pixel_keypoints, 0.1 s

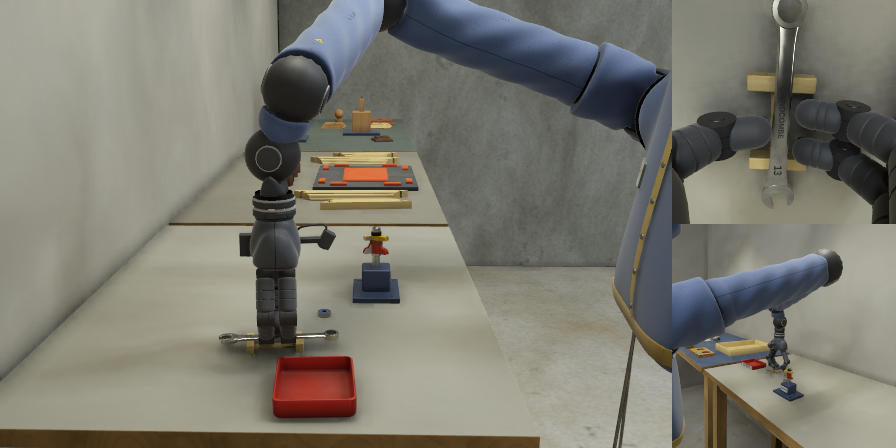R -85 161 1131, 1 97 24, 8 23 -97, 15, tips 0 -20 159, 15 17 161, -15 17 161. Base. Camera 440, -1 -97 -23

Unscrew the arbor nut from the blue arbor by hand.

R441526499442638502442653495t500496499i500504499m500504499
